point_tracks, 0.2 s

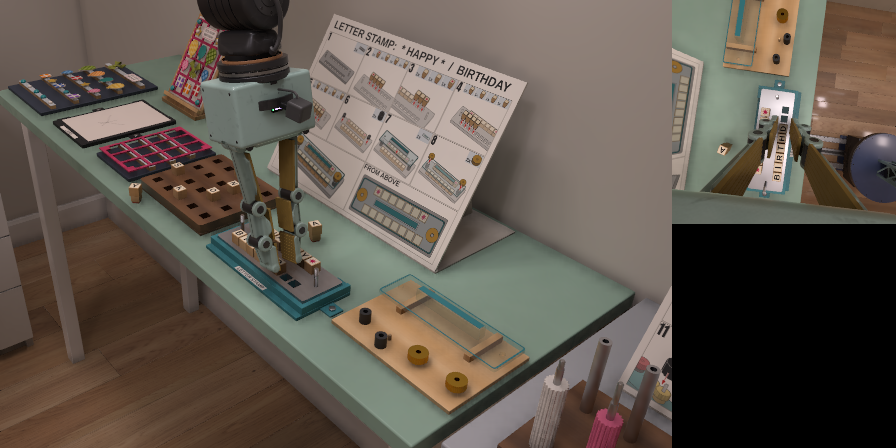R -78 35 1007, 10 92 37, -76 31 -57, 24. Camera 615, 4 -86 -52
0: (266.7, 165.2, 0.963)
1: (291.2, 242.8, 1.020)
2: (265.3, 253.3, 0.995)

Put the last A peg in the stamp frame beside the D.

0: (272.4, 149.3, 0.965)
1: (294.7, 226.9, 1.025)
2: (271.6, 238.0, 0.996)
